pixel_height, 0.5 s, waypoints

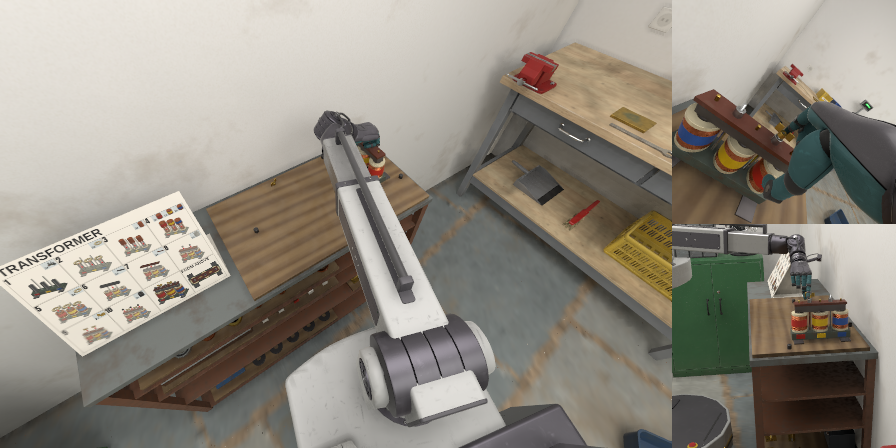R 110 667 787, 25 95 17, 80 -30 52, 43, tips 15 5 121, 15 90 122, 7 36 87, -8 31 78, -18 32 70. Base. Camera 837, 0 82 57, 100 0 0

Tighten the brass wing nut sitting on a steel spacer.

R362149171500500500501t499500500i500500500m500500500r500500499l500500500 B500500500
